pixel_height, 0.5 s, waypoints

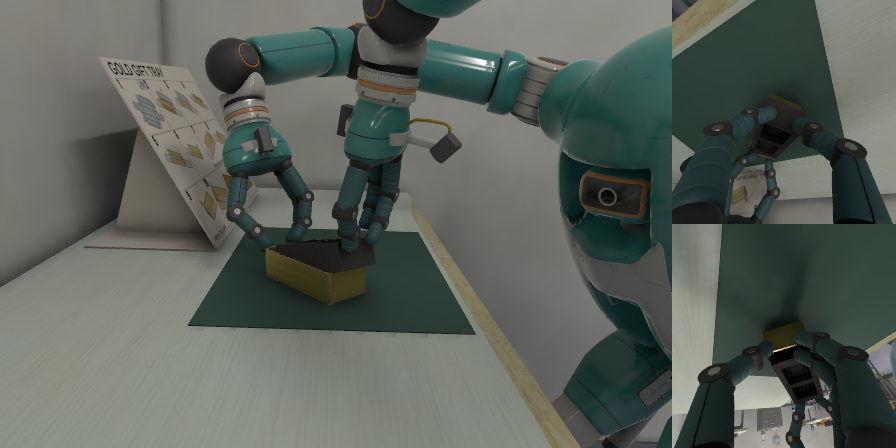R -67 188 647, 30 90 -32, 87 -12 48, 22, tips 0 -20 145, 12 19 147, -12 18 147. L 29 153 546, -13 98 16, -45 9 -89, 33, tips 0 18 145, 12 -16 146, -12 -49 146. Base. Camera 234, 1 25 97, 100 -3 0

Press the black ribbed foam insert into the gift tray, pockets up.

R278235047500500500501t500500500i500500500m500500500 L346235075500500500499t500499500i500500500m500500500
